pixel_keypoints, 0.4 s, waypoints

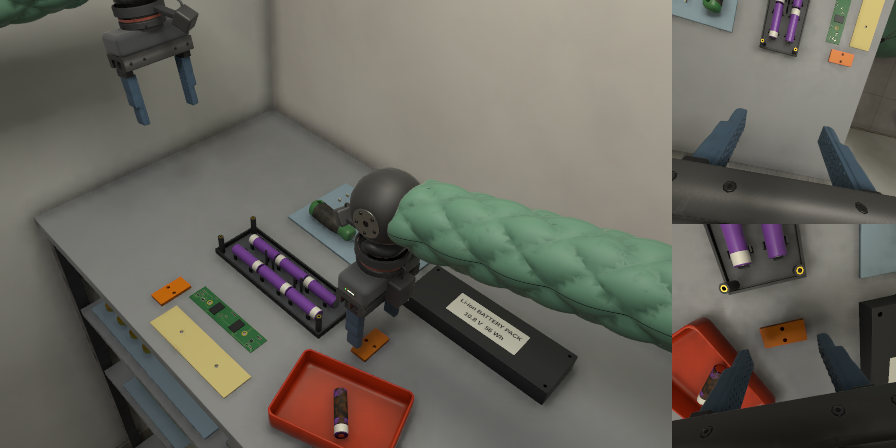R 52 135 815, -4 74 67, 69 -46 55, 67. L -253 -177 888, 11 83 55, -69 46 -55, 74. Base. Camera 698, 4 -74 -67

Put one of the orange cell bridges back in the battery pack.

R541588537 L308202500 B500500500
